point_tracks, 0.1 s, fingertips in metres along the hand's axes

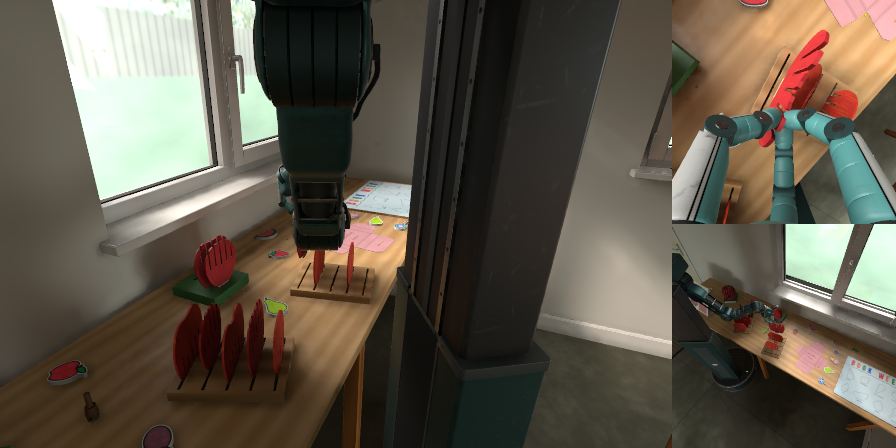R -94 -23 1017, 5 74 67, 98 8 -16, 0, tips 0 -11 152, 6 3 150, -6 4 150. Base. Camera 1353, 1 -92 -38
0: (295.2, 178.2, 0.936)
1: (296.7, 214.1, 1.019)
2: (304.0, 214.7, 1.015)
3 thumb: (0.000, -0.011, 0.152)
4 index: (0.006, 0.003, 0.150)
5 middle: (-0.006, 0.004, 0.150)
base: (0.000, 0.000, 0.000)

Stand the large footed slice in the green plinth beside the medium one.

0: (293.0, 159.6, 0.919)
1: (293.0, 197.7, 1.001)
2: (304.0, 198.5, 0.997)
3 thumb: (0.000, 0.008, 0.140)
4 index: (-0.015, -0.009, 0.134)
5 middle: (0.014, -0.007, 0.135)
